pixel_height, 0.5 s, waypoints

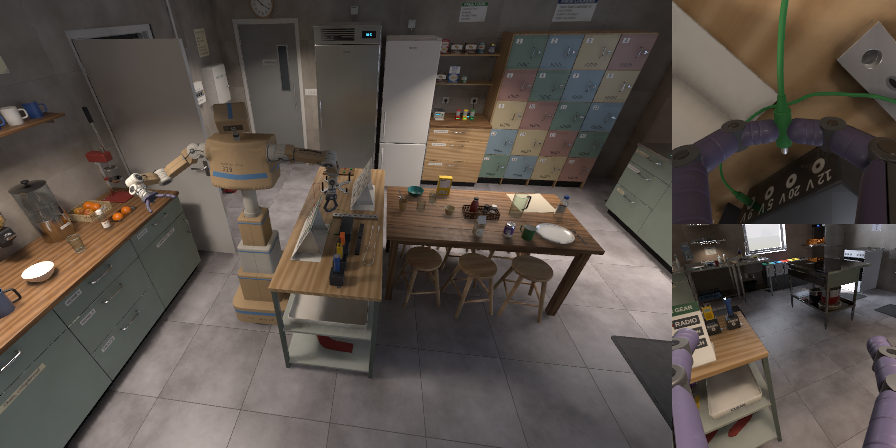R -984 884 1473, 84 7 -54, -54 13 -83, 126, tips 0 -74 146, 0 74 147. L -64 1235 1902, -8 98 -17, 80 17 58, 4, tips 0 10 128, 0 -11 129. Base. Camera 1324, -1 58 82, 100 2 0

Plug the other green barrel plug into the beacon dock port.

R161203439 L335219101496470510496t500491494i500517489 B500500500
